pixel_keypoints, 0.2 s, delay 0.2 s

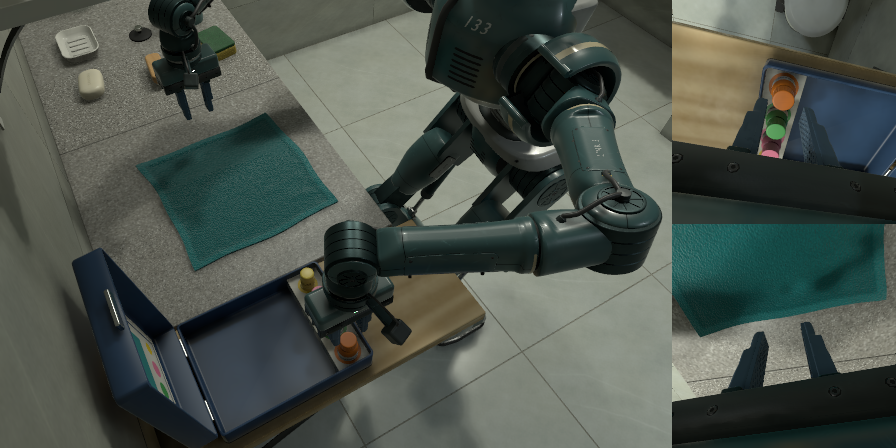R -276 -231 1072, 0 58 81, -84 43 -32, 36. L 18 155 786, 0 58 81, -88 39 -27, 35. Base. Camera 837, 0 -59 -81

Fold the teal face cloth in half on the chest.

R348252500 L490534521475611518507588518 B500500500
